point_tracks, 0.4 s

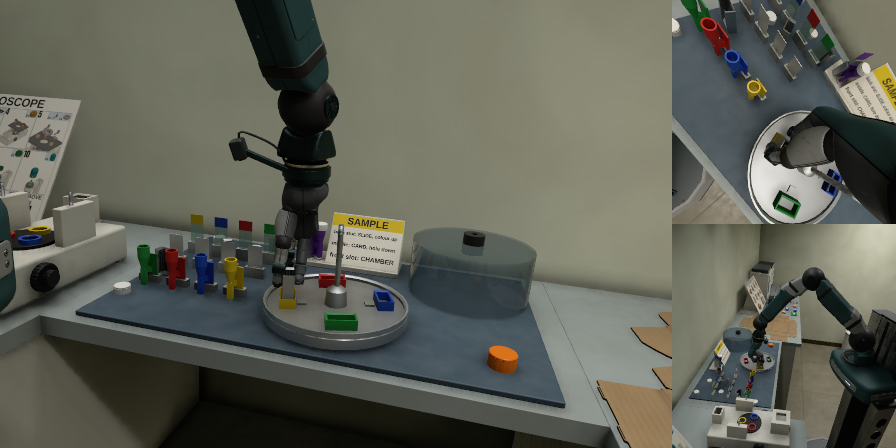R -61 79 660, -5 94 -33, 1 33 94, 0, tips 33 48 118, 20 42 63, 5 44 116. Base. Camera 313, 7 -96 -26
0: (297.1, 199.2, 0.700)
1: (289.4, 278.9, 0.651)
2: (290.8, 282.1, 0.670)
3: (0.033, 0.048, 0.118)
4: (0.020, 0.042, 0.063)
5: (0.005, 0.044, 0.116)
base: (0.000, 0.000, 0.000)

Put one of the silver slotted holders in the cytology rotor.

0: (297.0, 199.2, 0.700)
1: (289.2, 278.8, 0.651)
2: (290.6, 282.0, 0.670)
3: (0.043, 0.051, 0.116)
5: (0.004, 0.045, 0.117)
